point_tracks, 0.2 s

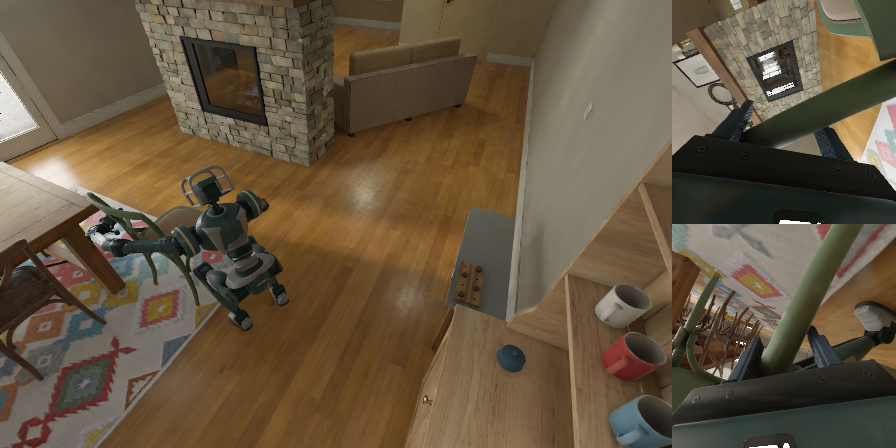R -851 193 2355, -51 85 -14, 82 53 19, 61. L -1353 -62 1947, 20 -62 76, -53 58 62, 82. Base. Camera 2033, 0 -73 -69
0: (231.4, 235.0, 2.373)
1: (217.7, 245.7, 2.348)
2: (227.3, 251.3, 2.363)
10: (104.1, 225.1, 1.856)
11: (117.9, 218.0, 1.978)
12: (119.5, 208.1, 1.915)
base: (0.000, 0.000, 0.000)

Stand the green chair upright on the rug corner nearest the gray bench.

0: (231.1, 234.7, 2.366)
1: (219.1, 246.4, 2.344)
2: (224.6, 249.7, 2.356)
10: (104.1, 223.4, 1.851)
11: (119.5, 216.2, 1.971)
12: (118.7, 206.5, 1.911)
base: (0.013, 0.013, 0.032)
